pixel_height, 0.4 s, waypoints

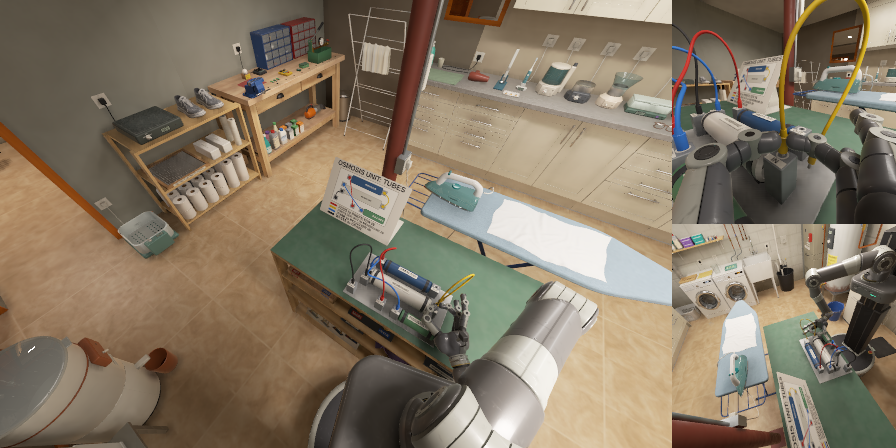R 382 900 363, -13 -4 99, 99 5 13, 5, tips 0 -16 158, 30 94 176, 0 12 161, -30 95 176. Base. Camera 993, 0 76 65, 100 0 0

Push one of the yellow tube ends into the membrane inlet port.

R435305081500500500495t500515491i500500500m500474481r500500500
